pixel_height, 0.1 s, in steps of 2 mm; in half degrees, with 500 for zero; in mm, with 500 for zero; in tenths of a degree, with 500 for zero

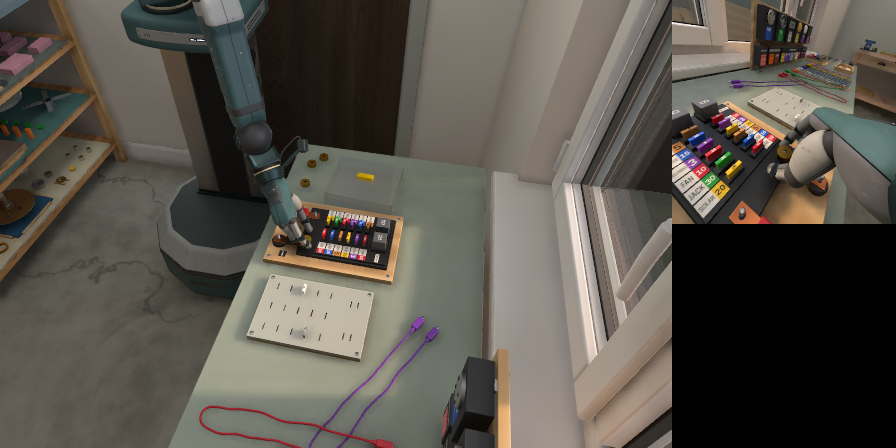R -67 792 707, 47 88 -1, -2 0 -100, 15, tips 15 29 124, 15 74 126, 6 44 74. Base. Camera 1533, 0 73 68, 100 1 0

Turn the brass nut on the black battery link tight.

R304225369501498500497t499499501i500491499m500500499 B500500500
